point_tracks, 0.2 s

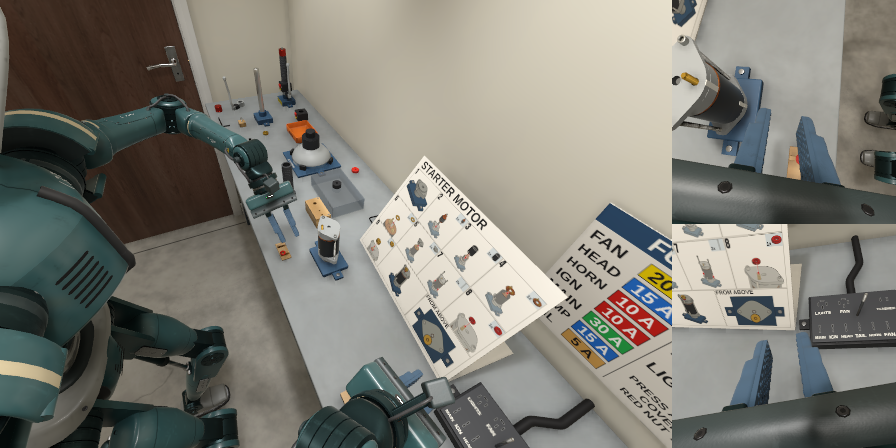R 126 239 438, 60 14 78, 58 60 -55, 24. L -117 26 749, 38 89 27, -91 41 -7, 26. Base. Camera 673, 3 -70 -71
0: (382.1, 418.0, 0.344)
1: (411.0, 374.1, 0.450)
2: (433.5, 401.4, 0.426)
10: (266.5, 189.2, 0.717)
11: (279.3, 237.2, 0.747)
12: (296.2, 229.6, 0.750)
base: (0.000, 0.000, 0.000)

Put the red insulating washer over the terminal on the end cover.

0: (382.0, 417.8, 0.344)
1: (411.0, 374.0, 0.450)
2: (433.4, 401.3, 0.426)
10: (253.2, 196.5, 0.746)
11: (272.7, 241.2, 0.767)
12: (287.2, 231.0, 0.782)
